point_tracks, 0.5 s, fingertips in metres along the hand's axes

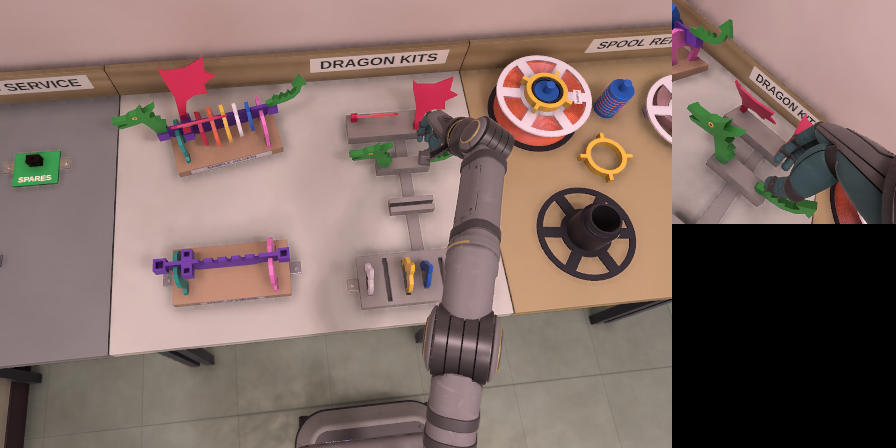R 169 -151 991, -18 37 91, -11 -93 35, 19, tips 13 24 105, 18 55 106, 3 55 105. Base. Camera 981, 3 -35 -93
0: (447.5, 107.8, 0.882)
1: (425.4, 152.7, 0.985)
2: (422.0, 135.0, 0.998)
3 thumb: (0.013, 0.024, 0.105)
4 index: (0.018, 0.055, 0.106)
5 middle: (0.003, 0.055, 0.105)
base: (0.000, 0.000, 0.000)

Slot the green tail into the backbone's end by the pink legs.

0: (441.8, 122.1, 0.941)
1: (427.1, 162.6, 1.046)
2: (423.9, 145.5, 1.059)
